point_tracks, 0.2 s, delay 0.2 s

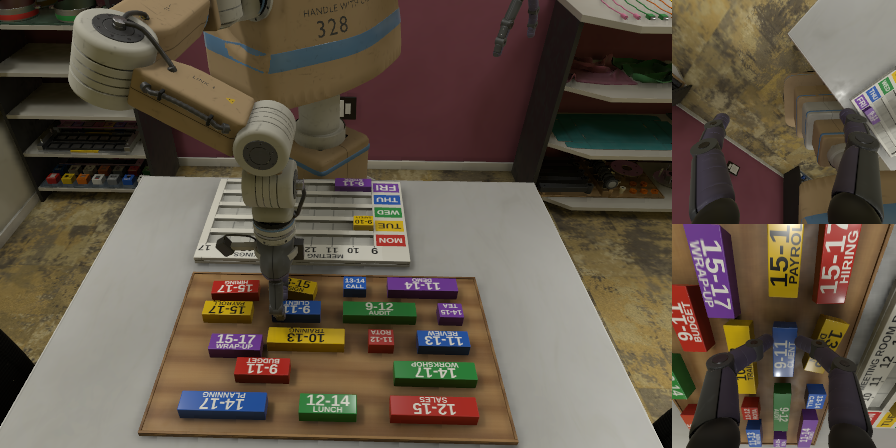R -88 128 832, 0 78 63, 2 -63 78, 24, tips 0 -20 146, 0 20 146. L 372 -382 1064, -1 78 63, -67 47 -58, 126, tips 0 75 146, 0 -74 147. Base. Camera 661, 0 -78 -63
0: (275.5, 246.7, 0.757)
1: (279.2, 312.4, 0.815)
2: (282.0, 292.0, 0.849)
3: (0.000, -0.020, 0.146)
4: (0.000, 0.020, 0.146)
10: (528.7, -23.6, 0.988)
11: (497.6, 48.4, 1.021)
12: (530.3, 30.2, 1.106)
13: (0.000, 0.075, 0.146)
14: (0.000, -0.074, 0.147)
base: (0.000, 0.000, 0.000)

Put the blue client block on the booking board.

0: (276.3, 251.0, 0.763)
1: (280.3, 312.7, 0.826)
2: (282.4, 298.6, 0.850)
3: (0.000, -0.014, 0.144)
4: (0.000, 0.010, 0.143)
10: (528.8, -23.5, 0.988)
11: (497.7, 48.4, 1.021)
12: (530.4, 30.3, 1.106)
